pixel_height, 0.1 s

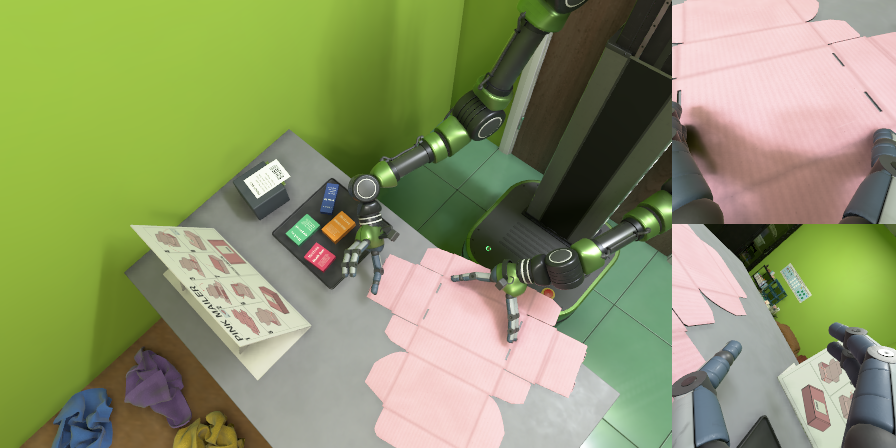R -74 1196 418, -21 0 -98, -48 -87 11, 96, tips 0 -57 146, 12 56 147, -12 56 147. L 215 1297 360, -62 61 -49, -60 4 80, 126, tips 0 101 128, 12 -102 129, -12 -104 127. Base. Camera 1304, -10 90 43, 99 12 0

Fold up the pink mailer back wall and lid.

R359288087497492513497t500499500i500499500m500499500 L487296001499514499500t500505496i500500499m500503502 B500500500
